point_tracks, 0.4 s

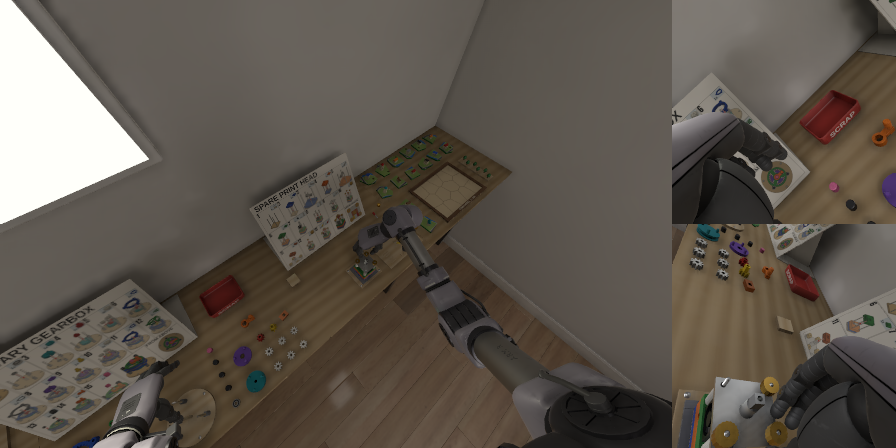R 114 106 881, 0 52 85, -99 11 -6, 22, tips 15 28 124, 22 66 125, 5 66 125, -11 41 60, -27 38 55. L -380 394 568, 0 53 85, 47 75 -47, 96, tips 15 12 123, 26 -105 124, 5 -106 125, -16 -106 122, -40 -102 103. Base. Head -28 58. Camera 910, 0 -53 -85
0: (370.2, 236.3, 0.779)
1: (372.0, 251.3, 0.883)
2: (360.6, 252.7, 0.880)
3: (0.015, 0.028, 0.124)
4: (0.022, 0.066, 0.125)
5: (0.005, 0.066, 0.125)
6: (-0.011, 0.041, 0.060)
7: (-0.027, 0.038, 0.055)
10: (138.1, 394.3, 0.466)
11: (177.4, 418.3, 0.540)
12: (169.8, 365.3, 0.595)
13: (0.015, 0.012, 0.123)
14: (0.026, -0.105, 0.124)
15: (0.005, -0.106, 0.125)
16: (-0.016, -0.106, 0.122)
17: (-0.040, -0.102, 0.103)
base: (0.000, 0.000, 0.000)
head: (-0.488, 1.013)

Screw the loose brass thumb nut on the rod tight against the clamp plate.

0: (370.3, 235.9, 0.782)
1: (371.0, 249.2, 0.890)
2: (361.6, 254.6, 0.878)
4: (0.022, 0.066, 0.126)
5: (0.005, 0.065, 0.125)
6: (-0.011, 0.040, 0.066)
7: (-0.027, 0.037, 0.059)
10: (138.0, 394.1, 0.466)
11: (177.3, 418.2, 0.540)
12: (169.7, 365.1, 0.595)
